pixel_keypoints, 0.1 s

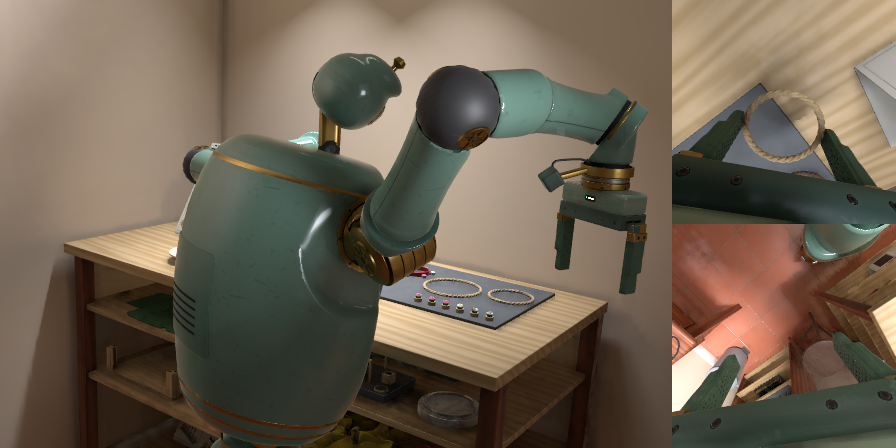R 359 68 1078, -5 97 22, -47 -22 86, 110. L -66 19 1975, -5 98 21, -7 -22 97, 91. Base. Camera 565, 5 -97 -22

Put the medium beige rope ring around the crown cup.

R765445500 L454438505453500502453514508 B500500500
